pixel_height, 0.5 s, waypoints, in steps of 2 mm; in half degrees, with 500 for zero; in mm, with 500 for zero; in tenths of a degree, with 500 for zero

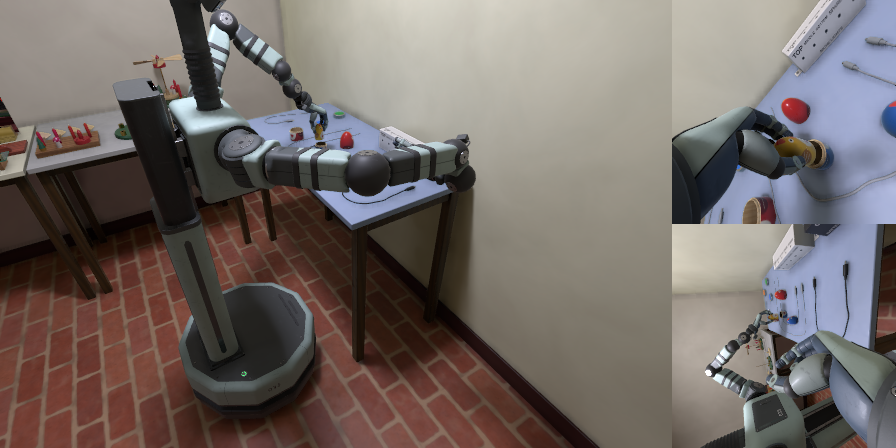R 152 405 917, -75 -50 44, -5 70 71, 6, tips 13 26 104, 13 52 106, 6 37 62, -8 34 55. L -83 555 1406, 1 100 0, -81 0 -58, 27, tips 13 -18 104, 18 -57 106, 3 -58 105, -10 -51 102. Base. Camera 1416, -2 59 81, 100 3 0

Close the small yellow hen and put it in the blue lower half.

R397142505500500500501t500500500i500500500m500500499r500500500 L318129430500511500484t501487497i500508498m500505499r500500500 B500501500
